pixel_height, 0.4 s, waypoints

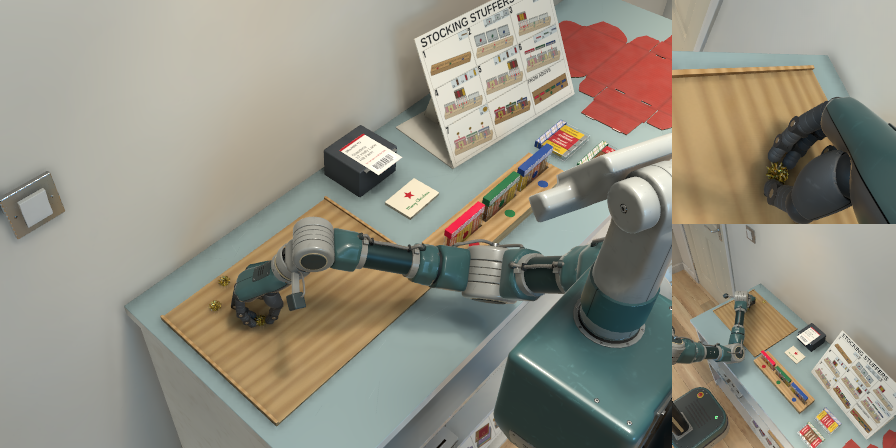R -160 1128 830, 0 100 0, -100 0 8, 16, tips 15 30 124, 24 60 125, 6 62 125, -10 40 64, -21 39 58. Base. Camera 1149, -1 73 69, 100 2 0

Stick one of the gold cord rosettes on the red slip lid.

R260302063500504500485t501513497i498493498m500494498r500500496l501500497 B500500500
